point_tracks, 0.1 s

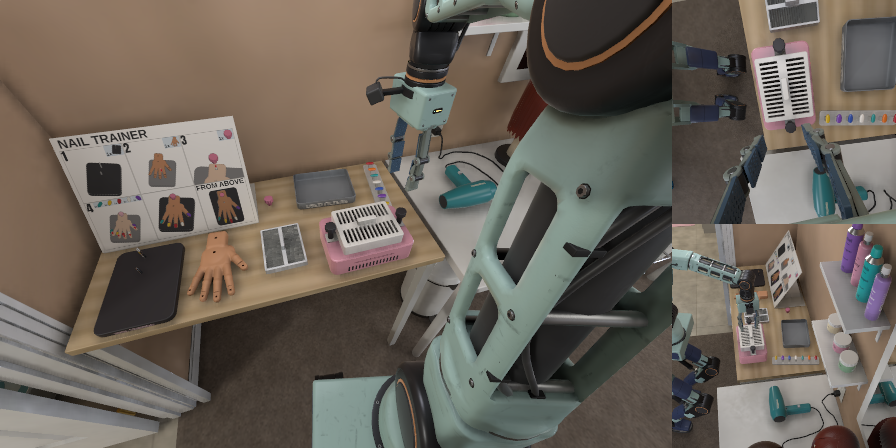R 144 -111 564, 0 67 74, -38 -69 62, 57. Base. Camera 600, 0 -66 -75
0: (415.0, 116.3, 0.475)
1: (412.8, 181.5, 0.540)
2: (393.2, 161.1, 0.588)
base: (0.000, 0.000, 0.000)

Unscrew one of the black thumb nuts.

0: (416.1, 123.7, 0.493)
1: (406.2, 184.6, 0.562)
2: (402.2, 167.1, 0.603)
